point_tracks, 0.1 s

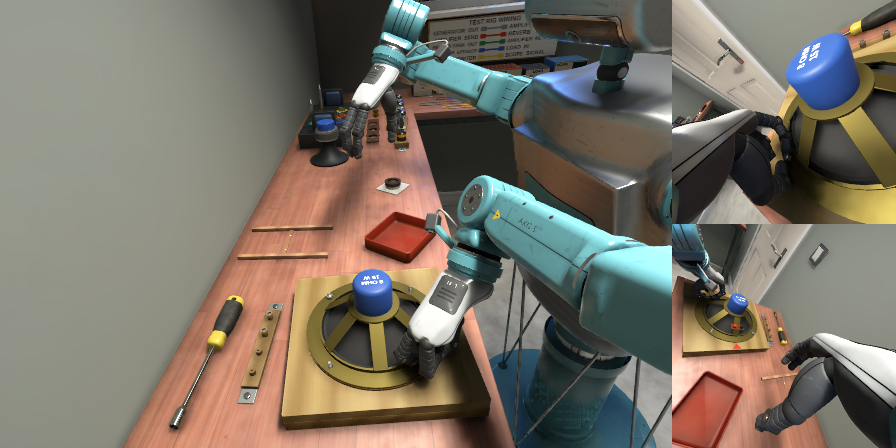R 73 -154 698, 10 84 53, -76 40 -50, 81, tips 15 -1 124, 21 94 126, 4 95 126. L 130 187 496, 10 84 53, 69 -44 58, 0, tips 9 -37 106, 27 -55 108, 7 -44 74. Base. Camera 1310, -10 -84 -53
0: (370.4, 76.2, 0.635)
1: (391.3, 135.0, 0.724)
2: (353.7, 150.5, 0.673)
3: (0.015, -0.001, 0.124)
4: (0.021, 0.094, 0.126)
5: (0.004, 0.095, 0.126)
10: (434.7, 296.0, 0.432)
11: (434.4, 356.3, 0.502)
12: (426.5, 366.0, 0.490)
13: (0.009, -0.037, 0.106)
14: (0.027, -0.055, 0.108)
15: (0.007, -0.044, 0.074)
base: (0.000, 0.000, 0.000)

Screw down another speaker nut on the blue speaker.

0: (370.3, 76.3, 0.635)
1: (391.2, 135.0, 0.724)
2: (353.6, 150.5, 0.673)
3: (0.015, -0.002, 0.124)
4: (0.021, 0.095, 0.126)
5: (0.004, 0.096, 0.125)
10: (434.1, 295.8, 0.433)
11: (434.4, 355.3, 0.504)
12: (425.3, 366.4, 0.490)
13: (0.012, -0.034, 0.106)
14: (0.024, -0.060, 0.109)
15: (0.007, -0.044, 0.073)
